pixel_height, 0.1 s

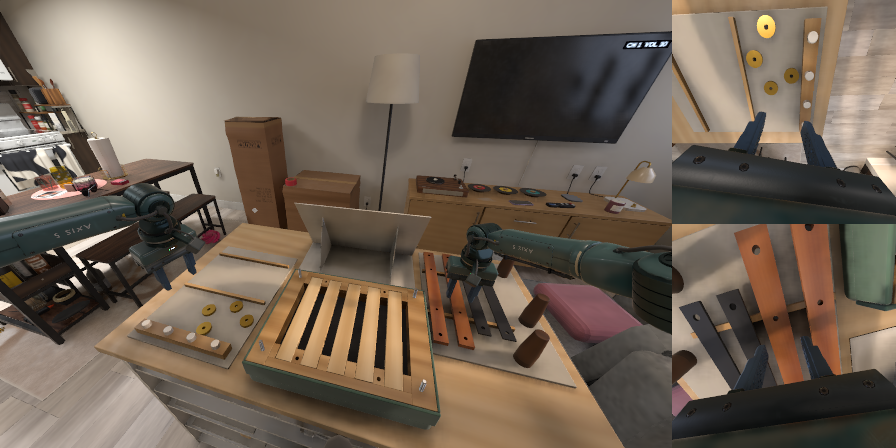R 363 518 454, -1 100 0, -96 0 29, 47. L -380 391 400, -13 99 7, -50 0 -87, 50. Base. Camera 582, 0 52 86, 100 0 0

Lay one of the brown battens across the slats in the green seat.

R458295055500499500500 B500500500
